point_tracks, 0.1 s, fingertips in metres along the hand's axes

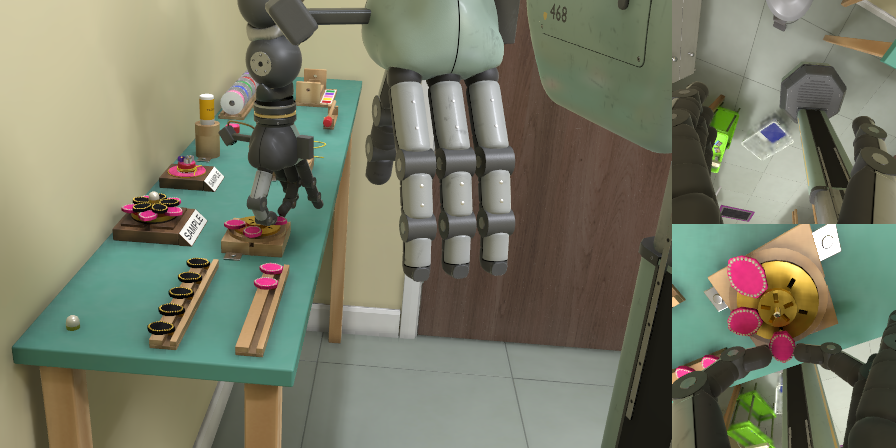R -86 -7 1145, -1 93 37, 43 -33 84, 18, tips 0 -20 129, 23 93 137, 0 16 131, -23 89 140. L 49 -15 496, -4 92 39, -24 -39 89, 126, tips 0 76 145, 23 -74 147, 0 -74 147, -23 -74 147. Base. Camera 488, 4 -92 -39
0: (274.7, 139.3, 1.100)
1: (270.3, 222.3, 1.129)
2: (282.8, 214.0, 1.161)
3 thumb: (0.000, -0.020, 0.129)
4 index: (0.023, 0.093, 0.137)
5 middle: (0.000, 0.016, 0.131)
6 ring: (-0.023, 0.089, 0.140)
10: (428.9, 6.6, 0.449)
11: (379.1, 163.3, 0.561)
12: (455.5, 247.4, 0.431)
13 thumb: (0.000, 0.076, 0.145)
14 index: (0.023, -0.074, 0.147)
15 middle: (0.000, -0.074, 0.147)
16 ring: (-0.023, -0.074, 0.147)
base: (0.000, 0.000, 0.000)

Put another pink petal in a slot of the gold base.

0: (275.3, 142.0, 1.101)
1: (272.4, 223.1, 1.136)
2: (279.9, 218.1, 1.155)
3 thumb: (0.000, -0.017, 0.128)
4 index: (0.023, 0.094, 0.136)
5 middle: (0.000, 0.012, 0.129)
6 ring: (-0.023, 0.093, 0.136)
10: (428.5, 6.7, 0.449)
11: (378.8, 163.4, 0.561)
12: (455.2, 247.5, 0.431)
